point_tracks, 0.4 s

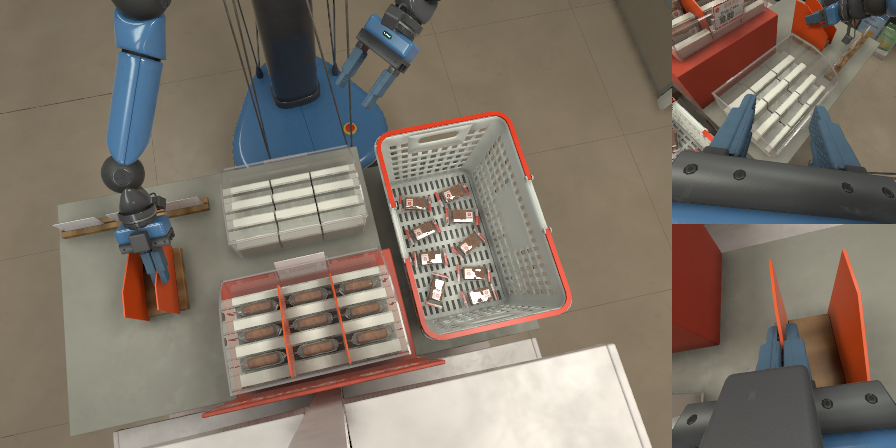R -359 108 953, 17 91 38, -98 20 -4, 7. L 36 -241 844, -57 74 35, -71 -66 24, 56. Base. Camera 1210, 0 -27 -96
0: (140.5, 222.5, 0.908)
1: (166.2, 274.5, 0.953)
2: (153.3, 277.2, 0.952)
10: (395.3, 31.3, 0.801)
11: (339.8, 77.9, 0.853)
12: (370.0, 102.6, 0.834)
base: (0.000, 0.000, 0.000)

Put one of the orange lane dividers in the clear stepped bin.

0: (135.4, 207.0, 0.854)
1: (160.2, 263.8, 0.898)
2: (149.8, 265.8, 0.897)
10: (395.4, 31.1, 0.801)
11: (339.9, 77.7, 0.853)
12: (370.1, 102.4, 0.834)
